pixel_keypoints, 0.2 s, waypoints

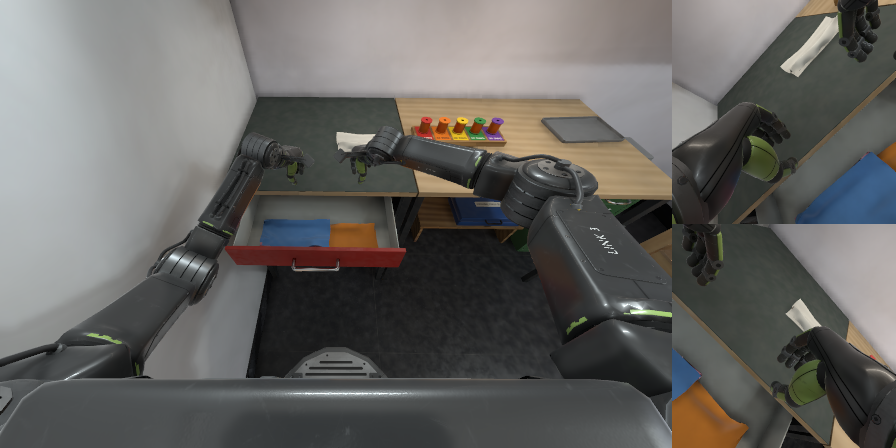R 70 -153 740, -1 54 84, -24 -82 52, 29, tips 15 25 124, 21 69 125, 4 69 125, -13 70 121, -28 71 109. L -122 -150 739, 2 50 87, -25 84 -48, 30, tips 15 -25 124, 21 -69 125, 4 -70 125, -12 -70 122, -27 -72 109. Base. Head 0 54. Camera 1415, 0 -58 -81

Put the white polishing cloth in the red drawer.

R532378504529433503525416503t500500500i500500500m500499500r500500500l500499500 L460382500465433505469419498t500499500i500500500m500500500r500501500l500500500 B500500500
